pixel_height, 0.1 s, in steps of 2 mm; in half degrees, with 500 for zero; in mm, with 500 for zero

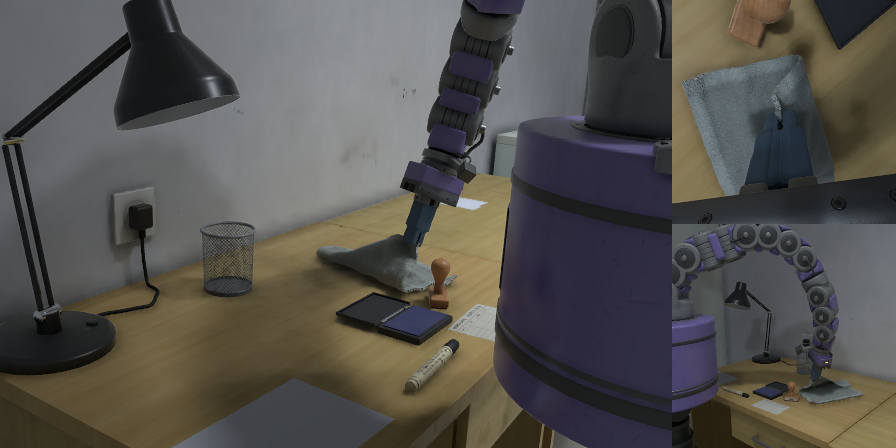R 148 336 1151, -29 94 -19, -80 -35 -49, 2. Camera 1172, 1 27 96, 100 -4 0

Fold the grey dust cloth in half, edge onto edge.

R428244409494500511498
